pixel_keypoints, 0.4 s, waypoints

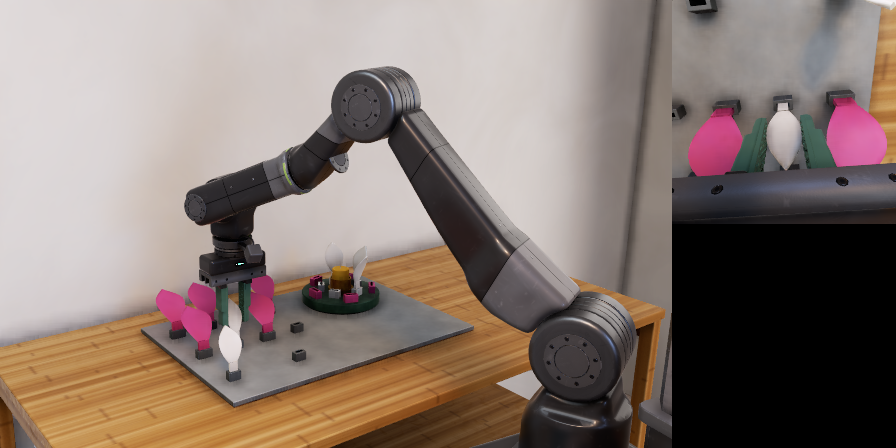R -185 167 1454, -2 96 27, -80 15 -58, 31. Base. Camera 1430, 1 -96 -27

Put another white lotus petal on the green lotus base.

R402497500414588499392595500 B500500500
